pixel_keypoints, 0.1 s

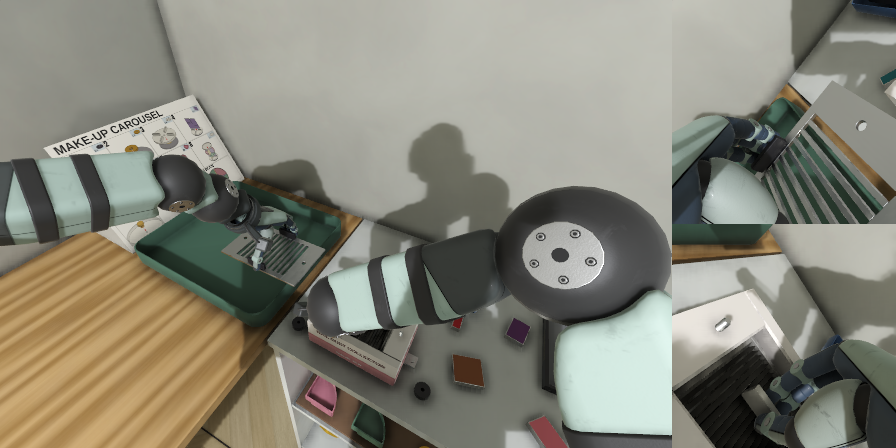R 54 181 605, 4 75 66, 39 -62 68, 2, tips 13 30 104, 19 46 105, 5 44 105, -8 36 47. L -117 47 621, -1 76 65, -50 56 -66, 81, tips 13 19 99, 18 -95 101, 3 -94 104, -10 -94 100. Base. Camera 592, 0 -76 -65

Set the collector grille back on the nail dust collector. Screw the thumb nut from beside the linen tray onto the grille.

R528578498524646495529628502t500499500i500501500m500501500r500499501 L432461501t499482505i500514505m500507501r500503501 B500500500
